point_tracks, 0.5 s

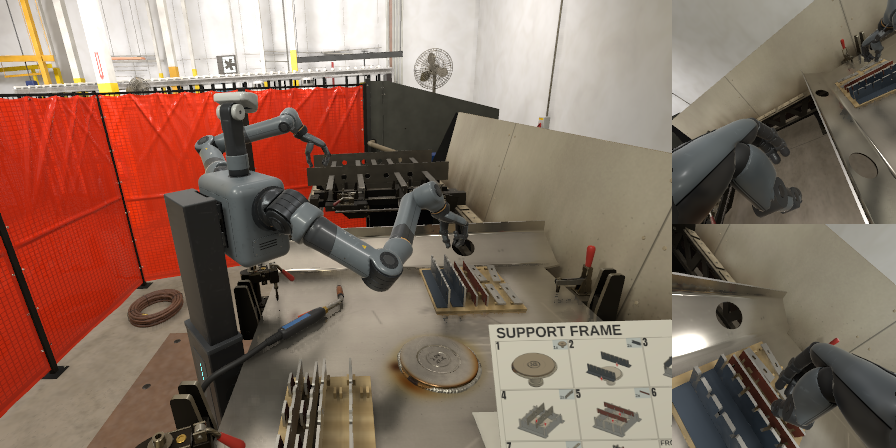R 405 67 1301, 7 95 32, 95 -16 26, 13, tips 17 32 124, 25 62 125, 6 61 125, -13 40 67. L -77 -259 1598, 6 94 33, -96 14 -24, 45, tips 17 -16 123, 26 -78 125, 6 -77 125, -15 -78 121. Base. Camera 714, -5 -94 -34
0: (452.1, 209.2, 1.263)
1: (447.1, 243.0, 1.296)
2: (455.4, 241.3, 1.305)
3: (0.017, 0.032, 0.124)
4: (0.025, 0.062, 0.125)
5: (0.006, 0.061, 0.125)
6: (-0.013, 0.040, 0.067)
10: (315.0, 133.9, 1.558)
11: (309.7, 163.3, 1.590)
12: (324.4, 161.7, 1.606)
13: (0.017, -0.016, 0.123)
14: (0.026, -0.078, 0.125)
15: (0.006, -0.077, 0.125)
16: (-0.015, -0.078, 0.121)
base: (0.000, 0.000, 0.000)

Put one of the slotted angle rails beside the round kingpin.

0: (449.4, 211.4, 1.267)
1: (446.8, 245.7, 1.293)
2: (452.5, 242.9, 1.312)
3: (0.016, 0.032, 0.124)
10: (314.9, 133.9, 1.558)
11: (309.6, 163.3, 1.590)
12: (324.4, 161.7, 1.606)
14: (0.027, -0.078, 0.125)
16: (-0.015, -0.078, 0.120)
base: (0.000, 0.000, 0.001)
